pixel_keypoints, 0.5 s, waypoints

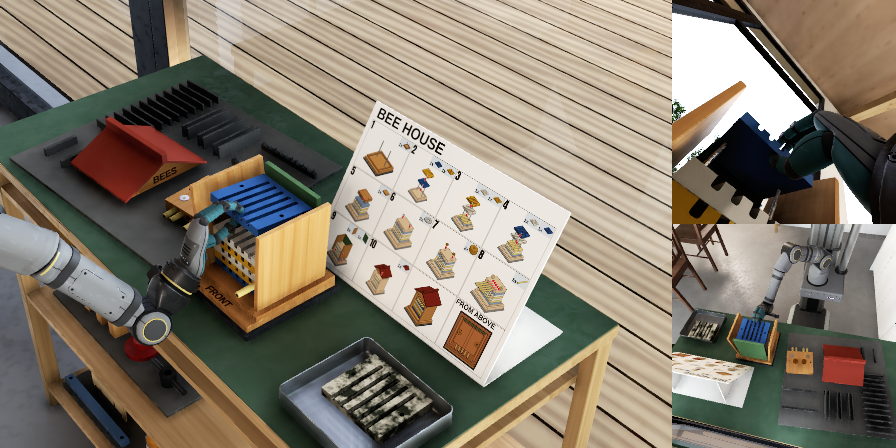R -161 -13 1602, 77 -41 50, 0 -78 -63, 11, tips 14 30 103, 18 52 105, 4 54 105. Base. Camera 1131, 1 -80 -60

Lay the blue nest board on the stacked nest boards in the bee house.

R337537502400497500399483504t503519492i499487495m500493497 B500500500
